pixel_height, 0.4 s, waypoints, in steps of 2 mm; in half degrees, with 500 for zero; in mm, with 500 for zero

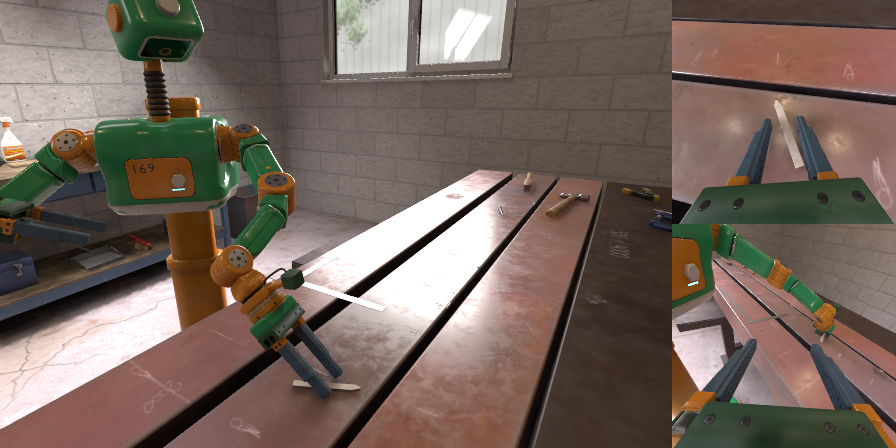R -419 218 622, 92 32 23, 27 -10 -96, 80. L -19 418 492, 64 72 -27, -37 -1 -93, 36. Camera 1283, -1 32 95, 100 2 0

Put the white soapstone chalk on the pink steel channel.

R089230532500500500500 L327379431500500501471
